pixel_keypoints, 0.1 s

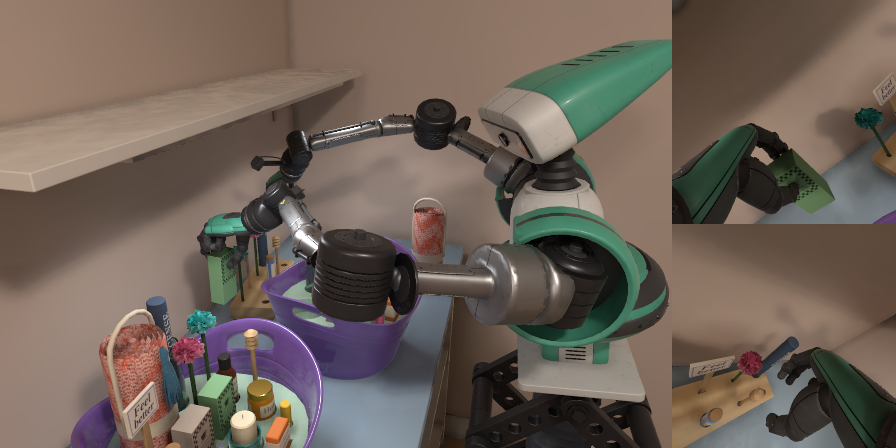R -149 -28 1321, 2 93 37, -52 -31 80, 48, tips 15 15 125, 24 78 126, 6 78 126, -10 40 66, -22 39 60. L -236 71 1032, -30 83 48, 87 44 -22, 30, tips 15 -24 124, 24 -68 125, 6 -68 125, -11 -42 56, -22 -42 51. Base. Camera 684, -2 -93 -37

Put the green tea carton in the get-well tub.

R440418500450490497437476502t500500500i500500500m500500500l500500500 L420452498415533499402521497t501490498i499504500m500504499r500500500l500500500 B500500500
